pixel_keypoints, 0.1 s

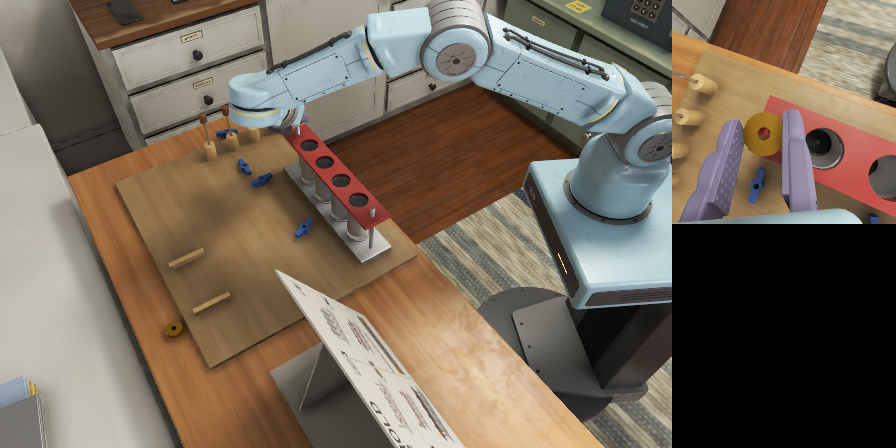R -68 -213 1064, 34 -5 94, 89 33 -31, 29. Camera 1703, -2 -65 -76

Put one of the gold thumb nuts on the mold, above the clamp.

R439328505457336503475345506
